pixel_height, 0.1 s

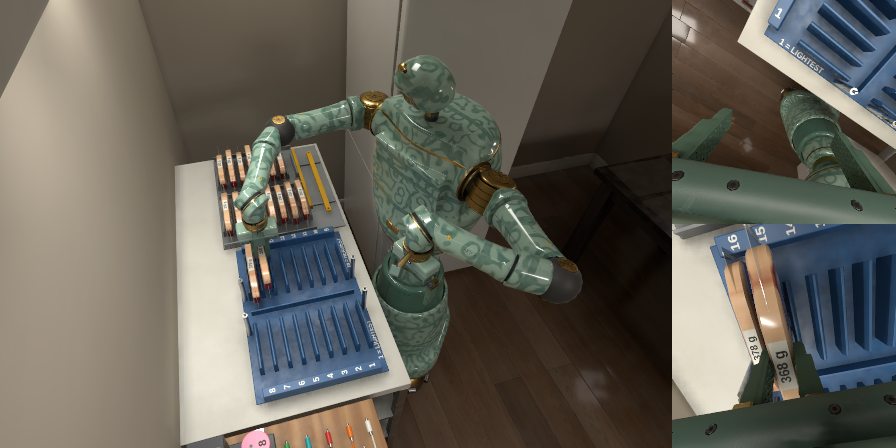R -223 993 827, 0 100 0, 97 0 26, 22. L 184 886 638, 0 100 0, -58 0 82, 110. Base. Camera 1131, 0 72 69, 100 0 0

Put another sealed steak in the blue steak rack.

R261252136500500500495 L410282245 B500500500
